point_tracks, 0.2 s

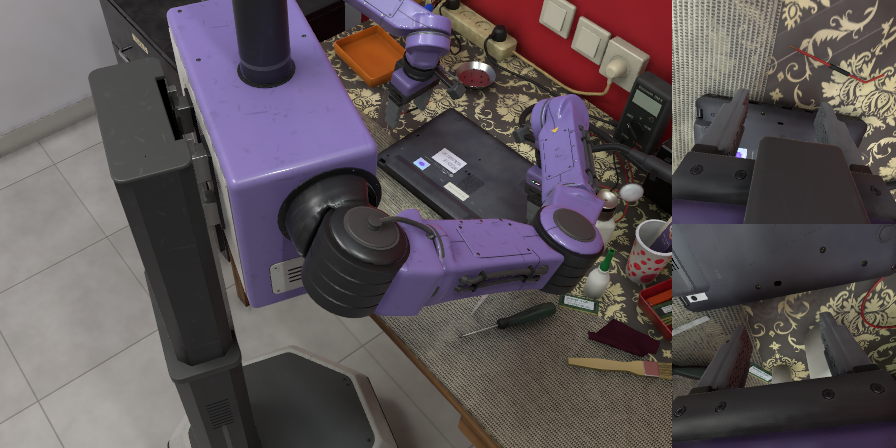R 385 -15 1335, 12 72 68, 76 -51 41, 69. L 143 -230 1510, -11 52 85, 76 -51 41, 70. Base. Camera 1096, -1 -63 -78
0: (554.4, 162.8, 1.254)
1: (532.7, 227.4, 1.317)
2: (564.4, 202.4, 1.354)
10: (417.4, 69.4, 1.408)
11: (421.0, 100.7, 1.528)
12: (389.2, 120.3, 1.491)
base: (0.000, 0.000, 0.000)

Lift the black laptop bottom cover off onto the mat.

0: (551.6, 170.5, 1.267)
1: (530.2, 234.0, 1.330)
2: (561.6, 209.1, 1.367)
10: (416.7, 77.1, 1.423)
11: (420.1, 107.5, 1.543)
12: (388.9, 127.3, 1.506)
